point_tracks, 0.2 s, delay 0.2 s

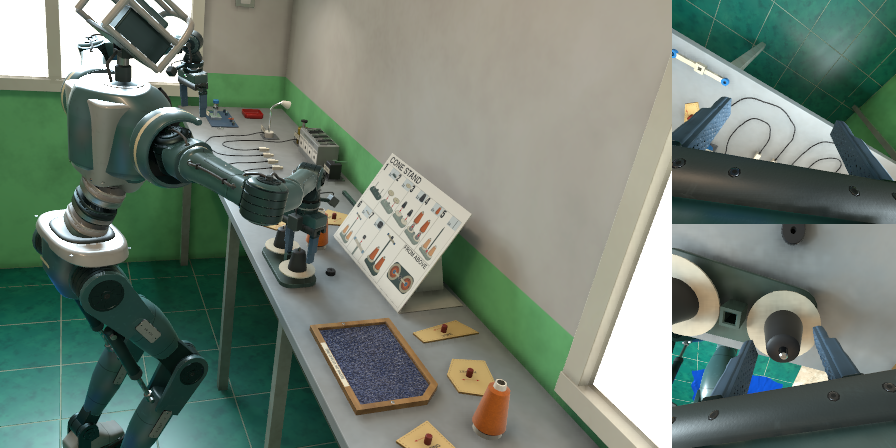R -93 73 1679, -14 90 41, 77 36 -52, 62. L -457 -373 2126, -7 88 46, -63 -40 66, 110. Base. Camera 861, 13 -90 -42
0: (304.4, 208.7, 1.630)
1: (286.6, 245.6, 1.701)
2: (310.7, 258.1, 1.658)
10: (191.5, 69.8, 2.070)
11: (182.8, 101.1, 2.169)
12: (202.7, 112.7, 2.083)
base: (0.000, 0.000, 0.000)

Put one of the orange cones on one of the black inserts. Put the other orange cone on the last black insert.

0: (324.2, 186.0, 1.605)
1: (308.3, 222.4, 1.692)
2: (336.4, 237.6, 1.627)
10: (191.4, 69.8, 2.070)
11: (182.6, 101.1, 2.169)
12: (202.6, 112.7, 2.083)
